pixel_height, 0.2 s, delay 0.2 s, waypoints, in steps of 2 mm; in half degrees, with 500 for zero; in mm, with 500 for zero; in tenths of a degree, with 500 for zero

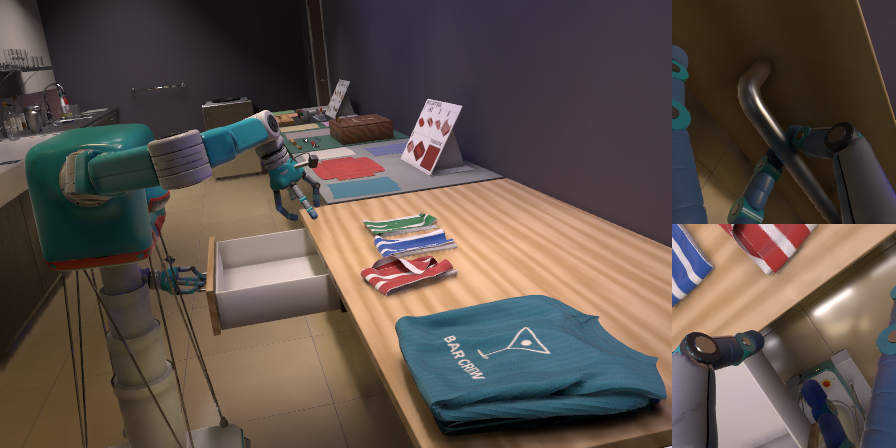R -111 362 1355, 35 93 12, -88 37 -28, 43, tips 0 -28 123, 93 0 111, 0 28 123, -95 0 110. L -485 663 1742, 96 21 17, 15 -94 30, 0, tips 0 9 121, 83 0 118, 0 0 120, -82 0 118. Base. Camera 1357, -3 29 96, 99 11 0

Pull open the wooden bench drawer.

R304209497500500500499t500501500i503500497m500499500r498500498 L202281347500500500531t500517502i511500492m500478503r488500492
